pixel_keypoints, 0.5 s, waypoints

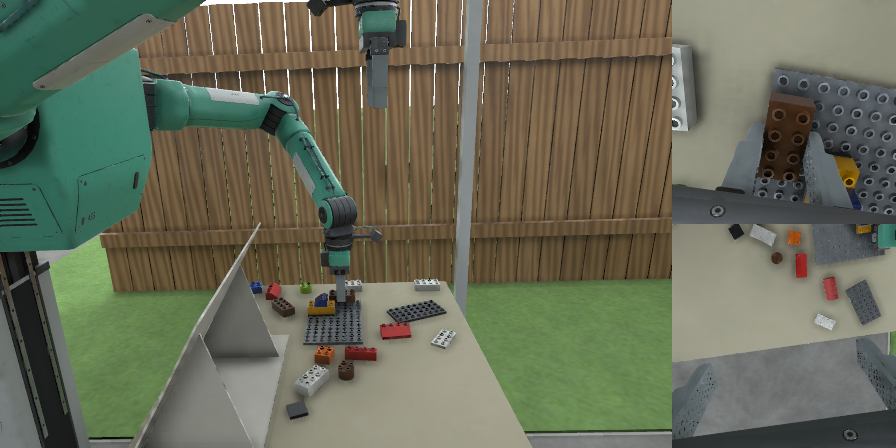R 64 -199 711, 3 96 29, 0 -29 96, 110. L 13 172 1108, 4 96 29, -3 29 -96, 31. Base. Camera 521, -4 -96 -29

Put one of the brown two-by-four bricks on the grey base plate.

R539191501 L502538502504611506504600498 B500500500
